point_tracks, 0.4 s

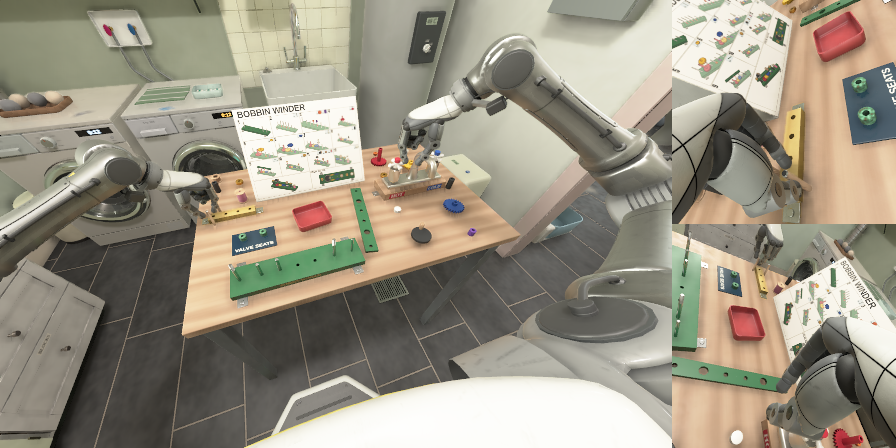R 191 -162 559, 0 67 74, -95 -22 20, 5, tips 16 36 134, 17 66 136, 7 47 80, -11 43 71. L -368 -36 642, 1 67 74, -72 51 -46, 6, tips 16 -34 134, 17 -67 136, 7 -47 80, -11 -43 71. Base. Head -18 48. Camera 512, 0 -67 -74
0: (426.2, 107.7, 0.470)
1: (416.8, 159.1, 0.557)
2: (406.6, 157.5, 0.562)
3: (0.016, 0.036, 0.134)
4: (0.017, 0.066, 0.136)
5: (0.007, 0.047, 0.080)
6: (-0.011, 0.043, 0.071)
10: (185.4, 175.7, 0.553)
11: (201.8, 212.6, 0.636)
12: (210.9, 208.1, 0.648)
13: (0.016, -0.034, 0.134)
14: (0.017, -0.067, 0.136)
15: (0.007, -0.047, 0.080)
16: (-0.011, -0.043, 0.071)
base: (0.000, 0.000, 0.000)
head: (-0.306, 0.834)

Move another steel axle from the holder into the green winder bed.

0: (426.3, 107.7, 0.470)
1: (416.9, 159.1, 0.557)
2: (406.7, 157.5, 0.562)
3: (0.017, 0.036, 0.134)
4: (0.016, 0.066, 0.136)
10: (186.0, 177.4, 0.556)
11: (202.4, 213.7, 0.640)
12: (211.2, 209.3, 0.651)
13: (0.016, -0.036, 0.134)
14: (0.017, -0.065, 0.136)
15: (0.007, -0.047, 0.079)
16: (-0.011, -0.043, 0.070)
